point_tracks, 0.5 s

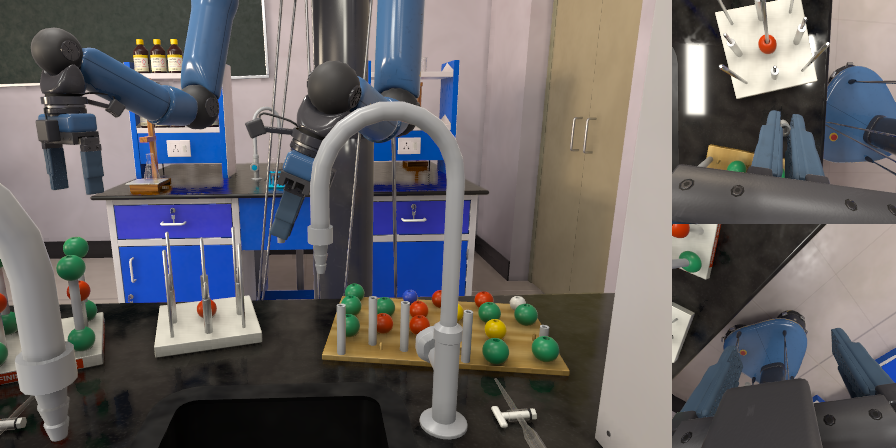R -462 -70 854, 1 97 24, -86 -11 49, 94. L -83 6 744, -36 90 26, 10 -24 97, 10. Base. Camera 1135, -1 -97 -24
0: (65.6, 114.5, 0.826)
1: (95.2, 186.1, 0.826)
2: (56.8, 181.4, 0.882)
10: (308.0, 154.7, 0.713)
11: (283.2, 224.7, 0.758)
12: (279.1, 229.5, 0.729)
base: (0.000, 0.000, 0.000)

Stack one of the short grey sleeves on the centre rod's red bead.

0: (65.5, 114.6, 0.825)
1: (95.1, 186.1, 0.826)
2: (56.7, 181.5, 0.882)
10: (235.4, 136.9, 0.682)
11: (213.4, 211.0, 0.727)
12: (206.8, 215.1, 0.699)
